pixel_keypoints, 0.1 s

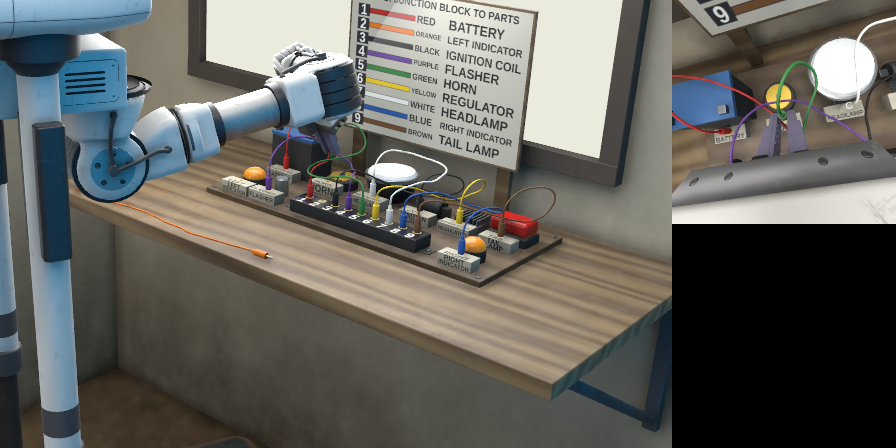R -10 -154 2118, 30 65 70, 77 26 -58, 10. Base. Camera 727, 5 -93 -36

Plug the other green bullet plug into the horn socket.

R472343507487405505495408508 B500500500
